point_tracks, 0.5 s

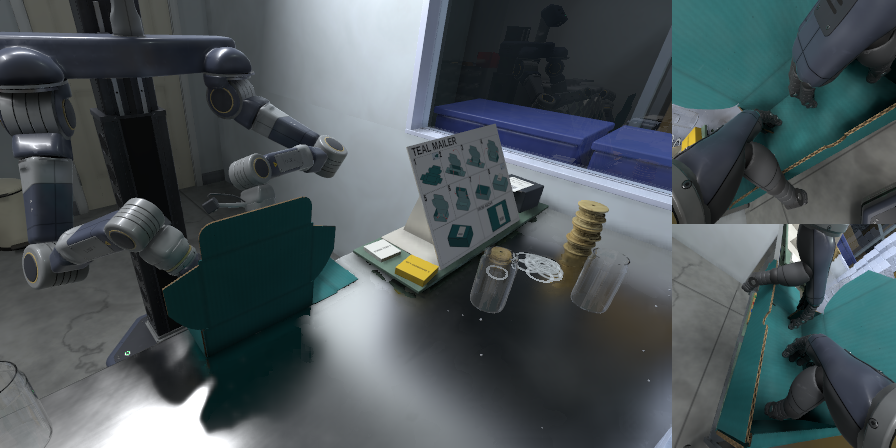R -220 173 714, 3 94 35, 93 -15 33, 76, tips 14 1 124, 21 92 125, 4 92 126, -13 93 121, -27 91 109. L -148 121 810, -12 81 57, -62 -51 60, 96, tips 15 13 121, 21 -110 121, 4 -115 119, -13 -111 119, -29 -110 98. Base. Camera 1275, 5 -87 -49
0: (214.4, 255.8, 0.672)
1: (197.4, 316.8, 0.698)
2: (248.0, 305.4, 0.730)
3: (0.014, 0.001, 0.124)
4: (0.021, 0.092, 0.125)
5: (0.004, 0.092, 0.126)
6: (-0.013, 0.093, 0.121)
7: (-0.027, 0.091, 0.109)
10: (269.8, 234.3, 0.742)
11: (255.9, 262.3, 0.845)
12: (282.6, 293.5, 0.775)
13: (0.015, 0.013, 0.121)
14: (0.021, -0.110, 0.121)
15: (0.004, -0.115, 0.119)
16: (-0.013, -0.111, 0.119)
17: (-0.029, -0.110, 0.098)
base: (0.000, 0.000, 0.000)

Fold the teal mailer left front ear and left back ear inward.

0: (215.7, 263.0, 0.676)
1: (198.1, 322.9, 0.703)
2: (248.0, 311.8, 0.735)
3: (0.015, 0.001, 0.124)
5: (0.004, 0.093, 0.126)
6: (-0.013, 0.092, 0.122)
7: (-0.027, 0.095, 0.107)
10: (271.6, 225.6, 0.729)
11: (256.0, 252.6, 0.834)
12: (282.7, 285.4, 0.768)
13: (0.015, 0.016, 0.120)
14: (0.021, -0.111, 0.121)
15: (0.004, -0.113, 0.122)
16: (-0.013, -0.114, 0.117)
17: (-0.028, -0.111, 0.097)
